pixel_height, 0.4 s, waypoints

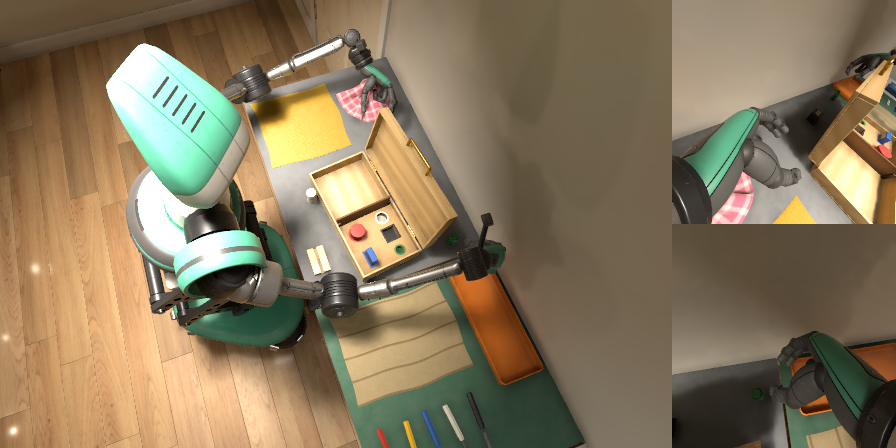R 389 1101 391, -13 82 56, 97 23 -11, 38, tips 15 20 124, 24 73 125, 7 74 125, -10 40 66, -22 39 60. L 129 1107 829, -14 60 -78, -99 -14 7, 60, tips 15 -9 124, 24 -84 125, 6 -84 125, -10 -40 66, -22 -39 59. Base. Camera 1230, 0 93 38, 100 0 0

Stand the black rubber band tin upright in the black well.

R474245111500500499500t500500500i500499500r500500500l500500499 L374113105500500499500t500500500m500500500r500500499l500500499 B500500500
